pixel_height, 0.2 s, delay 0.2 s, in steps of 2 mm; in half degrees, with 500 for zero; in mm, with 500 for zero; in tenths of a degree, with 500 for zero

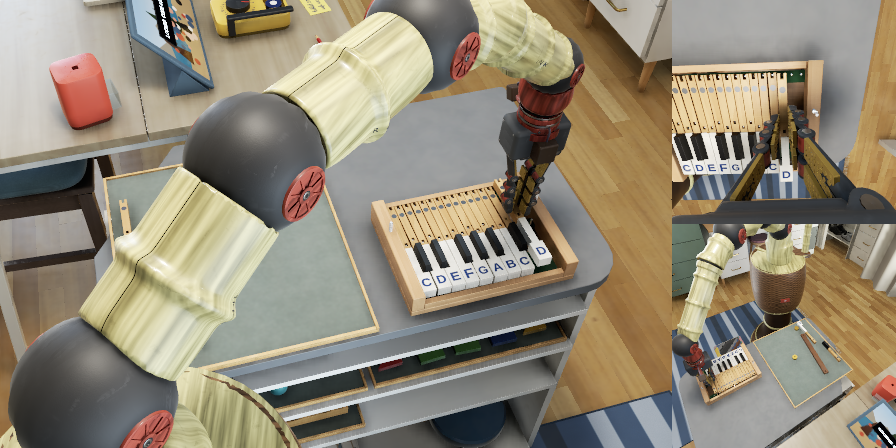R 302 960 904, -1 100 0, 96 1 28, 12. Base. Camera 1754, 0 75 66, 100 -1 0

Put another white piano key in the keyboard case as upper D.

R513204392500500500488
